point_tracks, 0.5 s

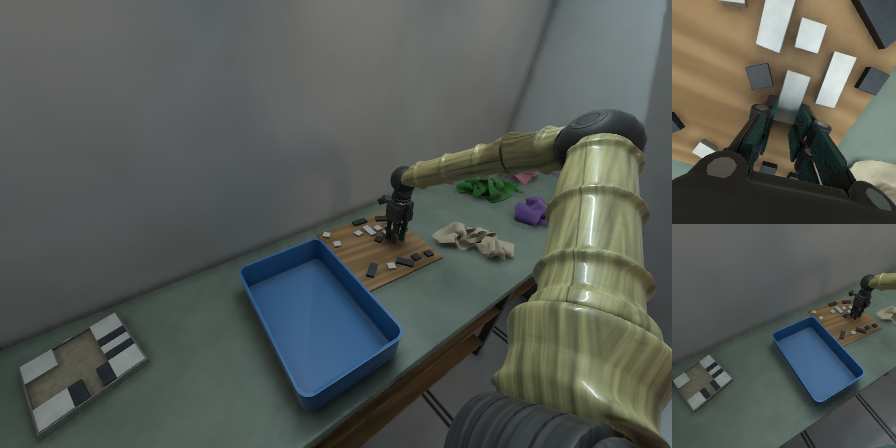R 216 43 1057, 0 80 60, 83 -34 45, 25. Base. Camera 706, 0 -80 -60
0: (398.7, 207.6, 0.985)
1: (389.6, 237.1, 1.047)
2: (398.8, 232.7, 1.067)
base: (0.000, 0.000, 0.000)

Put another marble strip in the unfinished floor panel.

0: (388.0, 194.1, 0.911)
1: (379.5, 226.5, 0.974)
2: (388.1, 222.4, 0.992)
